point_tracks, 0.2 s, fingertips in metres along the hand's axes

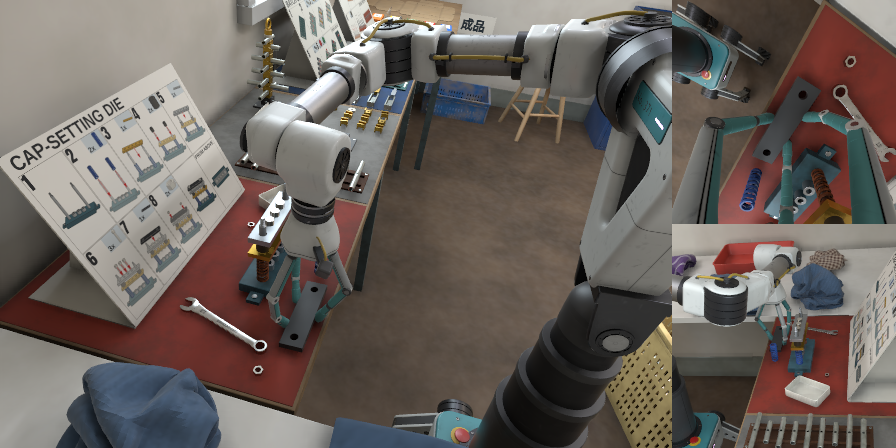R -52 145 773, -9 79 60, -96 -22 15, 48, tips 0 -23 199, 26 22 200, -27 22 200. Base. Camera 597, 9 -79 -60
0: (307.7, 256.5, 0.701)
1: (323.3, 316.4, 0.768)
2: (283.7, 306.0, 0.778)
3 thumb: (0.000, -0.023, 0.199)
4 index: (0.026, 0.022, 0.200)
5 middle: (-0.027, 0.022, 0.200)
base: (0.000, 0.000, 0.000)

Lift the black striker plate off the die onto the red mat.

0: (307.8, 256.2, 0.701)
1: (337.1, 319.9, 0.765)
2: (270.7, 302.4, 0.782)
3 thumb: (0.000, -0.040, 0.199)
4 index: (0.051, 0.037, 0.201)
5 middle: (-0.052, 0.036, 0.201)
